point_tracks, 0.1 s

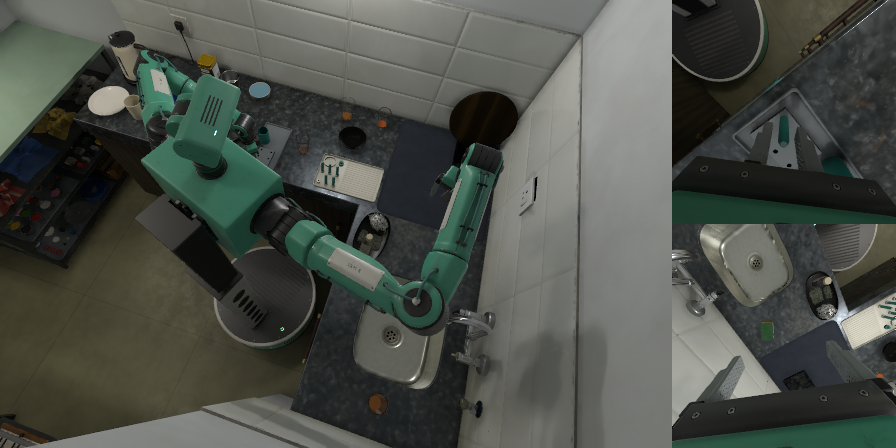R 332 -58 992, -4 42 90, -79 -57 23, 110. L -381 -312 1587, -3 43 90, -41 -83 38, 30. Base. Camera 2223, 4 -42 -91
0: (466.3, 180.8, 0.884)
1: (470.1, 215.9, 0.977)
2: (431.1, 190.6, 1.007)
10: (247.0, 138.5, 1.479)
11: (250.6, 151.3, 1.597)
12: (254.0, 159.5, 1.578)
base: (0.000, 0.000, 0.000)

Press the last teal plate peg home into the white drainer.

0: (466.3, 180.8, 0.883)
1: (470.0, 215.9, 0.977)
2: (431.0, 190.7, 1.007)
10: (247.1, 139.3, 1.482)
11: (250.7, 152.0, 1.600)
12: (254.1, 160.1, 1.582)
